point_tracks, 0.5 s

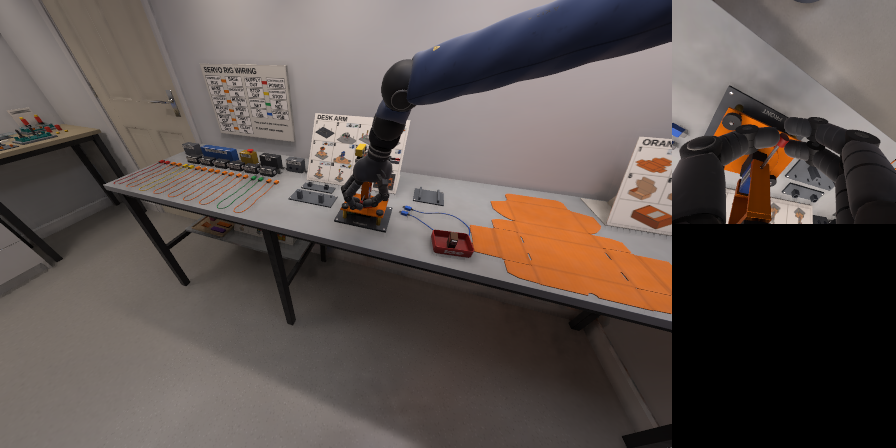R 80 -59 724, -18 69 70, -97 0 -24, 5, tips 0 -17 159, 15 9 159, -15 11 161. Base. Head 3 38. Camera 1283, 0 -78 -62
0: (370.5, 173.3, 0.640)
1: (363.3, 204.9, 0.727)
2: (356.2, 204.7, 0.721)
3: (0.000, -0.017, 0.159)
4: (0.015, 0.009, 0.159)
5: (-0.015, 0.011, 0.161)
base: (0.000, 0.000, 0.000)
head: (0.051, 0.666)

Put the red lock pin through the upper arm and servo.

0: (370.4, 173.0, 0.644)
1: (362.9, 204.4, 0.731)
2: (356.6, 204.2, 0.726)
3: (0.000, -0.016, 0.158)
4: (0.015, 0.010, 0.159)
5: (-0.015, 0.010, 0.159)
